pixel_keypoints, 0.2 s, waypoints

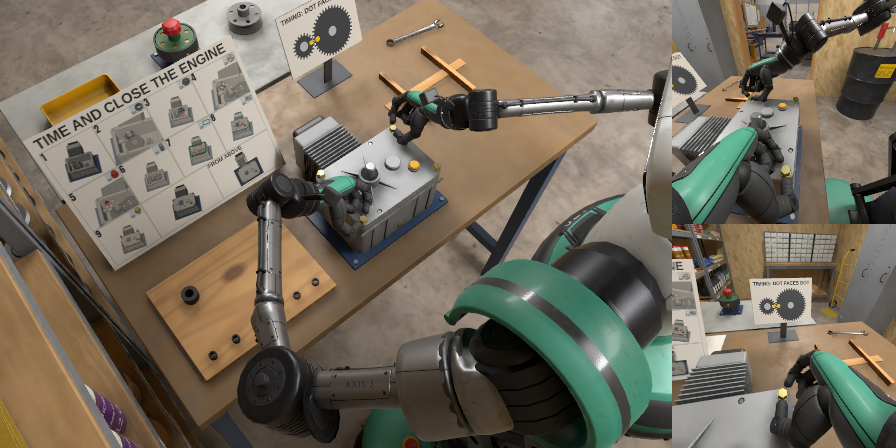R 116 -190 1180, -56 51 65, -20 -85 49, 10, tips 18 30 106, 17 65 108, 7 45 63, -10 42 56, -22 42 51. L 51 -5 1071, 51 62 59, -42 78 -46, 11, tips 17 -28 107, 18 -66 108, 6 -44 73, -10 -40 65, -21 -39 60. Base. Camera 1926, 0 -50 -87

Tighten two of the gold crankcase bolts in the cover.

R592297506558367502553354499t499500500i500500500m500499500r500500500l500500500 L491441495525509499529485503t500500500i500501500m500500501r500500503l500500501 B500500500
